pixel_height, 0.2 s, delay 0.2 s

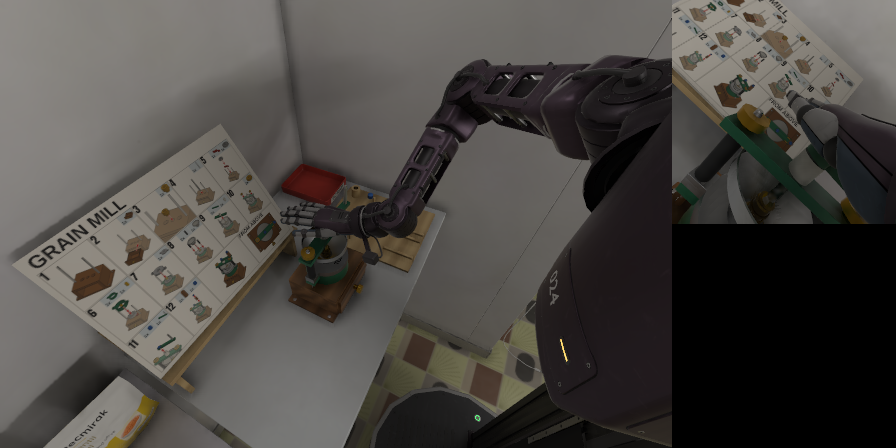R -70 559 455, -45 88 13, -84 -47 29, 25, tips 46 87 62, 22 121 81, 4 129 85, -15 122 82, -33 103 71. Base. Camera 742, -3 74 67, 100 4 0

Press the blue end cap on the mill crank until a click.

R312237198499500500501t501500500i500500500m500500501r500500500l500500500
